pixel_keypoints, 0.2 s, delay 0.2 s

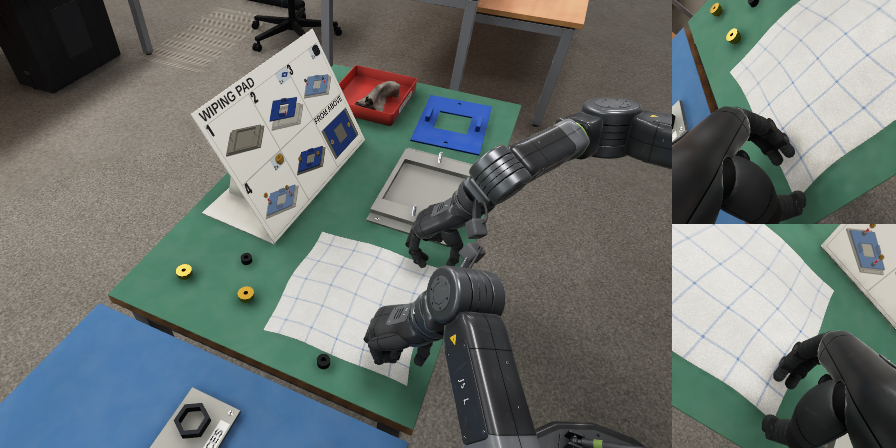R 189 68 882, 19 75 64, -91 -11 39, 35, tips 15 22 125, 24 72 125, 6 72 125, -10 40 66, -21 39 60. L 107 205 746, 18 75 63, 87 18 -47, 35, tips 15 -22 125, 24 -72 125, 6 -71 125, -10 -40 66, -22 -39 60. Base. Camera 720, 0 -71 -71

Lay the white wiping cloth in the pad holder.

R595482503614558501583551503t500500499i500500500m500500500r500500500l500500500 L558621501583701501548684503t500500500i500500500m500500500r500500499l501500499 B500500500
